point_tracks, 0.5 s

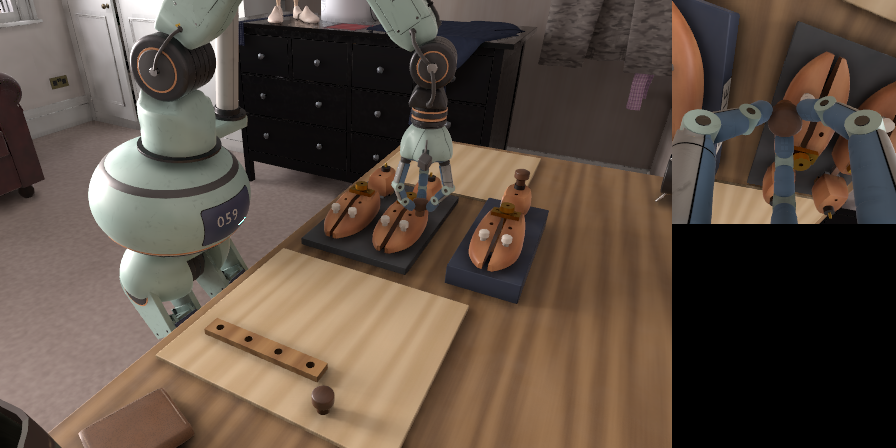R 160 -42 914, 0 87 49, -75 -32 57, 25, tips 0 -20 146, 19 10 146, -17 10 146. Base. Camera 538, 0 -87 -49
0: (425.9, 139.0, 0.855)
1: (430.7, 203.8, 0.902)
2: (410.3, 196.8, 0.927)
3: (0.000, -0.020, 0.146)
4: (0.019, 0.010, 0.146)
5: (-0.017, 0.010, 0.146)
base: (0.000, 0.000, 0.000)

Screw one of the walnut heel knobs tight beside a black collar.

0: (433.2, 112.4, 0.943)
1: (434.9, 170.9, 0.998)
2: (420.5, 168.8, 1.007)
3: (0.000, -0.015, 0.144)
4: (0.010, 0.007, 0.143)
5: (-0.009, 0.007, 0.142)
